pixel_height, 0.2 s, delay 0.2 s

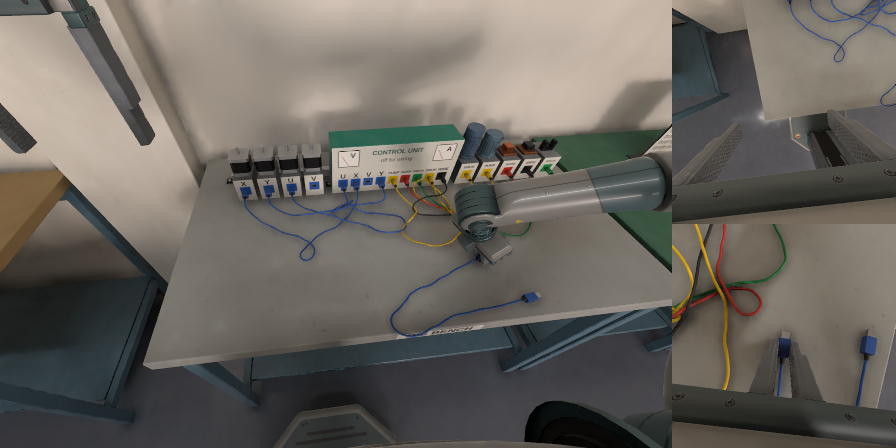R 378 576 394, 46 87 19, 38 0 -92, 17. L -302 172 289, 0 100 0, 99 0 12, 128. Base. Camera 595, 0 75 66, 100 0 0

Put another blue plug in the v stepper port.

R481233087500490500483 L081134423 B500500500
